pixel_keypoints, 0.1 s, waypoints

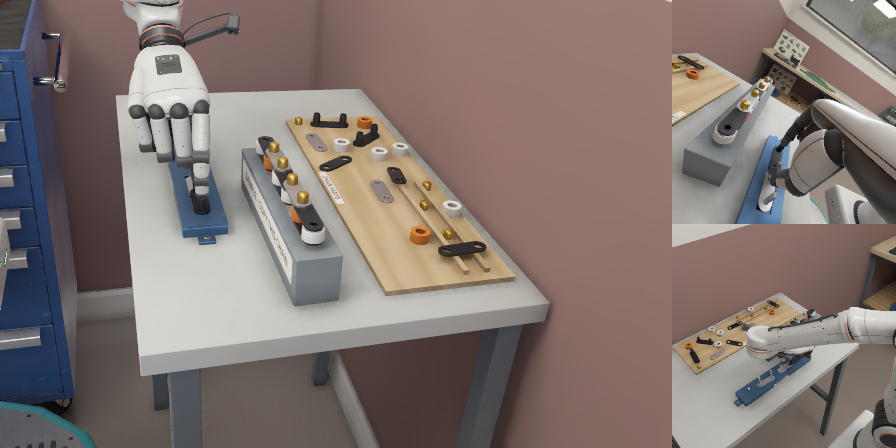R -200 -66 1035, 8 94 35, 25 32 -92, 30, tips 22 31 176, 22 100 178, 9 64 89, -14 61 80, -31 59 72. Base. Camera 1392, 8 -86 -51

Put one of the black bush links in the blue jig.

R350309499362424501364438497t500499500i500502500m500500500r500500500l501500500 B500500500
